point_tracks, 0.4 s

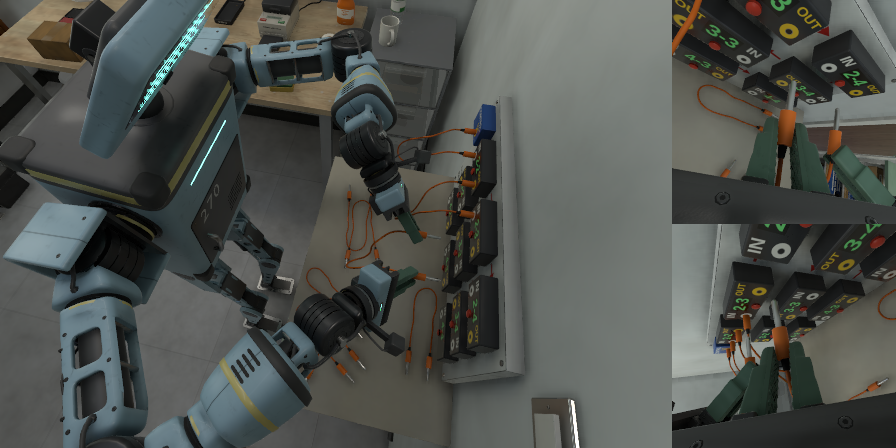R 139 101 613, 76 -24 61, -11 87 48, 12. L 162 21 655, 53 80 28, -17 42 -89, 13. Base. Camera 896, 0 -47 -88
0: (363.9, 300.4, 0.540)
1: (410.0, 269.3, 0.605)
2: (406.2, 282.7, 0.621)
10: (386.0, 184.2, 0.621)
11: (415.0, 237.2, 0.641)
12: (414.2, 229.9, 0.670)
base: (0.000, 0.000, 0.000)

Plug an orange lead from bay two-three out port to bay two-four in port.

0: (368.5, 296.6, 0.550)
1: (412.7, 269.0, 0.618)
2: (410.3, 277.2, 0.628)
10: (390.6, 196.0, 0.630)
11: (419.2, 246.3, 0.654)
12: (418.7, 241.6, 0.673)
